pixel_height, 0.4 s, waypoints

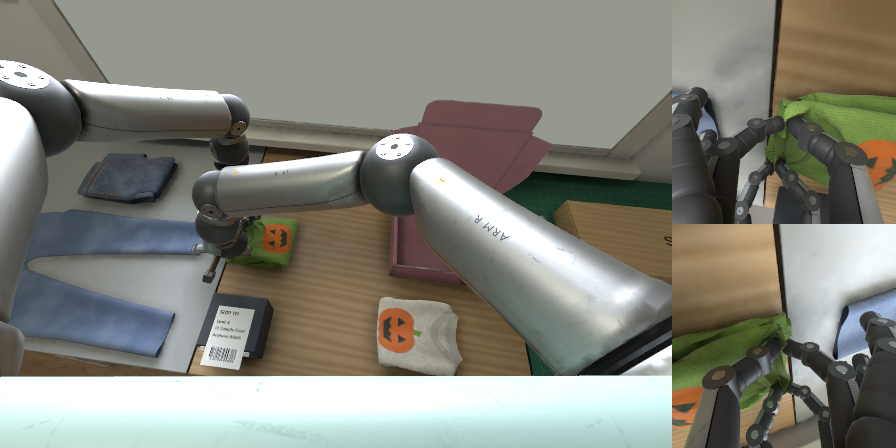R -261 668 351, -24 93 27, -95 -28 14, 0, tips 0 -11 145, 23 78 145, 0 5 144, -23 79 145. L -246 669 434, -12 98 -16, 99 11 -8, 0, tips 0 12 144, 23 -78 145, 0 -6 144, -23 -77 145. Base. Head 0 57. Camera 703, 0 84 54, 100 0 0

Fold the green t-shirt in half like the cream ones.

R227248037501500503507t500498500i500522487m500506502r500519489 L239221034500500500509t500504501i500479488m500493503r500479487 B500500500
